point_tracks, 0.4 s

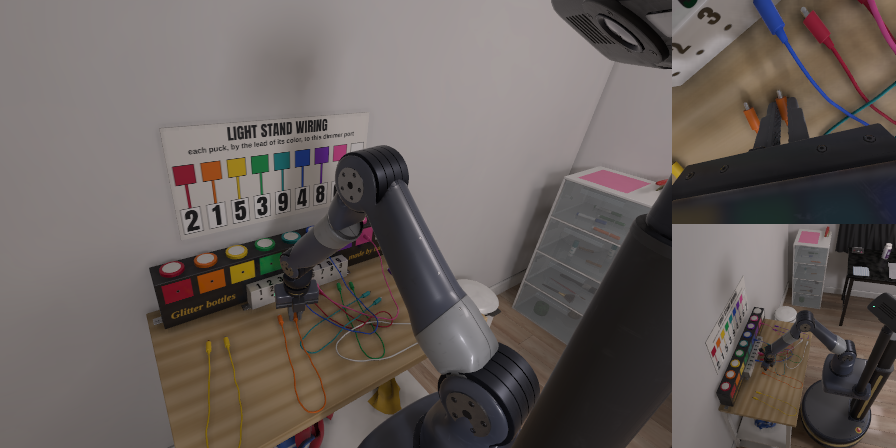R -115 255 962, -11 75 65, 96 -8 26, 11. Base. Camera 712, 5 -87 -49
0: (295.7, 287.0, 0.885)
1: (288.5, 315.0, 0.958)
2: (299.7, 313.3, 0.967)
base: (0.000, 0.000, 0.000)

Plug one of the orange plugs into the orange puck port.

0: (295.4, 280.3, 0.871)
1: (290.2, 309.0, 0.946)
2: (297.4, 307.9, 0.951)
